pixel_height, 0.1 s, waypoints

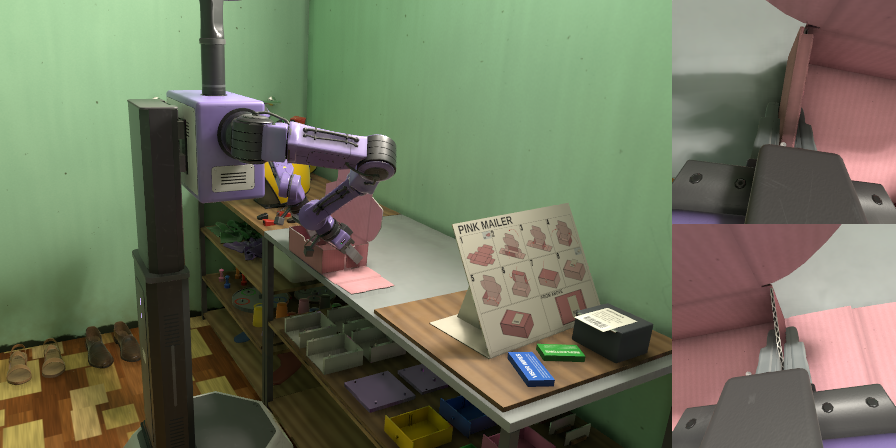R 83 613 1638, 61 72 33, 47 1 -88, 6. L -51 621 1825, 38 90 21, 48 0 -88, 13. Base. Camera 649, 1 30 95, 100 -4 0

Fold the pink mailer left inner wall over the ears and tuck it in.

R356258032502499496494 L312242013499501500497 B500500500
